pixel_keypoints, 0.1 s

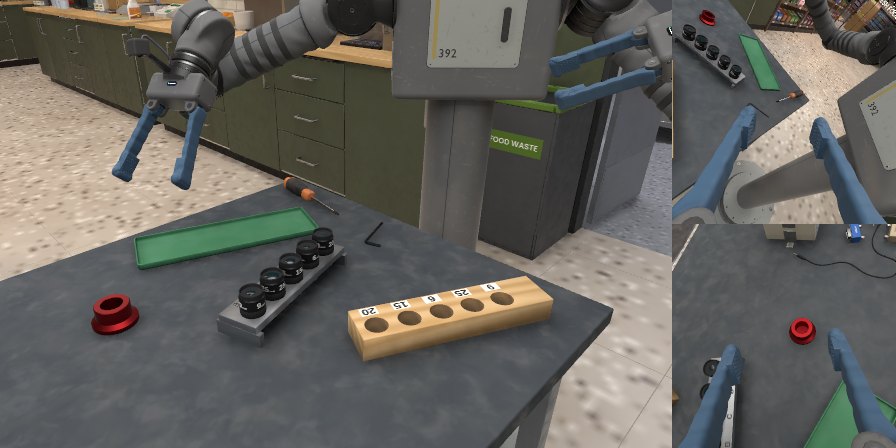R -275 -74 749, -25 94 -24, -90 -13 40, 100. L 345 -216 759, -84 21 49, 15 -79 60, 64. Camera 1281, -1 -89 -46

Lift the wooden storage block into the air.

R363325466370443467309430476 L819253494724266497729324506
